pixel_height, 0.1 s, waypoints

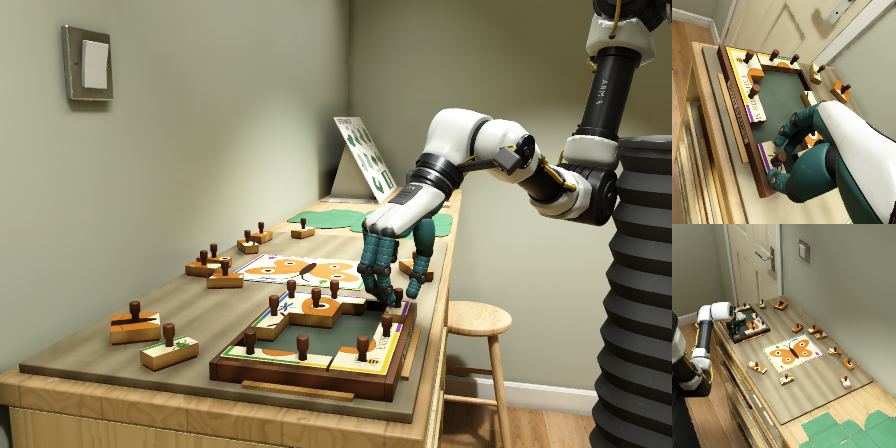R 83 220 705, -2 100 -5, -84 -5 -53, 27, tips 15 26 124, 24 68 125, 6 68 125, -10 41 64, -22 40 57. Base. Camera 277, 0 19 98, 100 -1 0

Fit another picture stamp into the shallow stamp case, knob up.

R399271082t500499500i500500500m500500500r500500502l500500503 B501500500
